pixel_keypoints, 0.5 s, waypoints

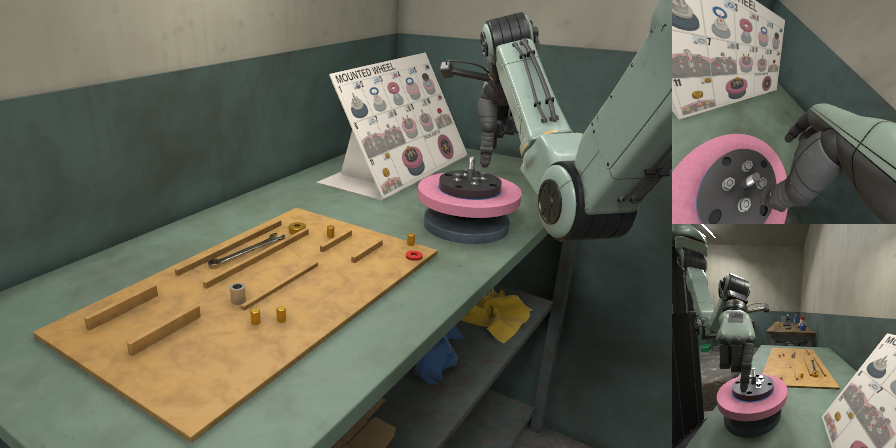R 304 -148 1164, 1 90 44, 34 -42 84, 58, tips 21 4 149, 20 110 150, 8 53 90, -13 49 79. Base. Camera 493, 0 -91 -41

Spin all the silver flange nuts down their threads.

R659296502651396500654375505t498499500i500500500m500500500r500500500 B500500500
